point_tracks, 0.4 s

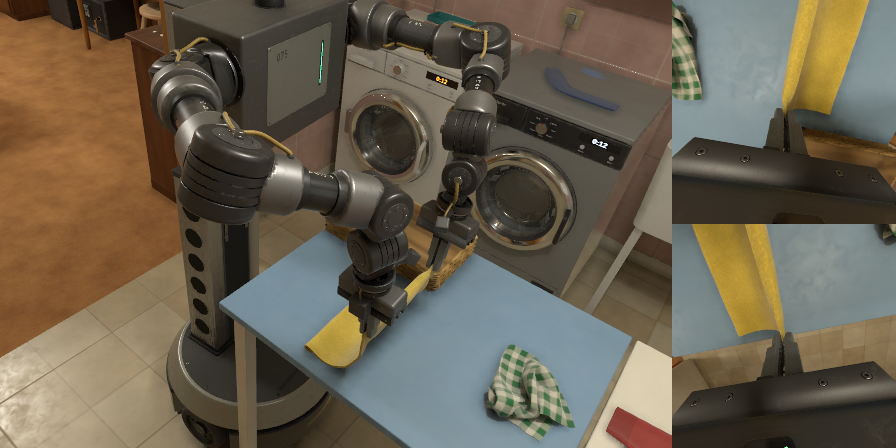R 58 186 983, -3 74 67, 78 43 -45, 4. L 203 81 1138, -19 85 50, -78 -44 45, 4. Base. Camera 903, 9 -78 -62
0: (372.0, 282.6, 0.902)
1: (361.9, 323.9, 0.989)
2: (372.7, 330.8, 0.978)
10: (450.1, 212.3, 1.078)
11: (428.3, 259.4, 1.143)
12: (438.1, 264.8, 1.132)
base: (0.000, 0.000, 0.000)

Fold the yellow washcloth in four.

0: (388.5, 314.6, 0.913)
1: (380.0, 354.6, 0.996)
2: (390.2, 361.0, 0.986)
10: (463.5, 239.6, 1.088)
11: (443.9, 286.4, 1.150)
12: (452.4, 290.8, 1.141)
